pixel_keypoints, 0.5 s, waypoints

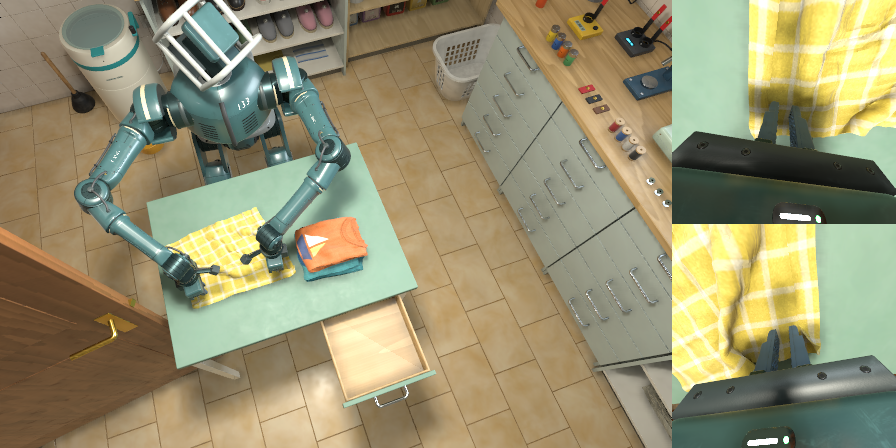R -430 208 1388, 6 43 90, 40 82 -42, 16. L -200 133 1418, -5 45 89, -25 -87 43, 16. Base. Camera 2184, 0 -40 -92

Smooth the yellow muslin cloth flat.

R355579511366589510369604510 L437540513439556510440567513 B500500500
